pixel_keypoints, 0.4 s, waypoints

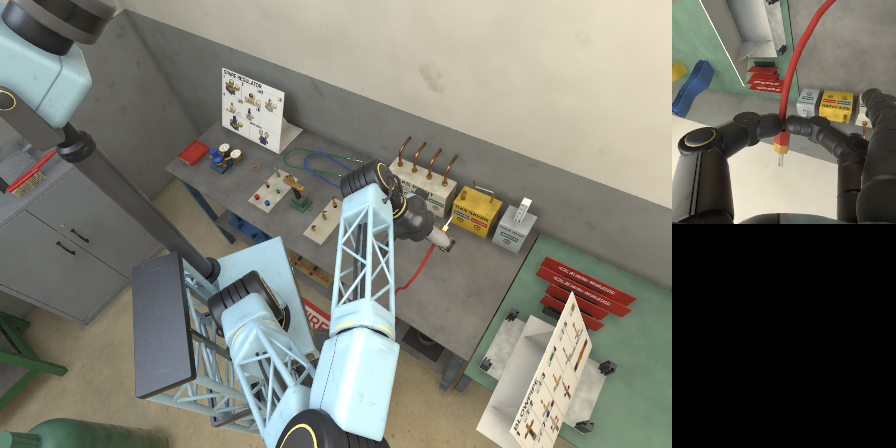R 239 39 904, 64 41 65, -53 -38 76, 1, tips 0 -14 159, 30 95 176, 0 11 161, -30 95 176. Base. Camera 1344, -15 -53 -84

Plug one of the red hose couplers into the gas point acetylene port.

R577456382614494381609490378t500522485i500500500m500466472r500501500 B500500500
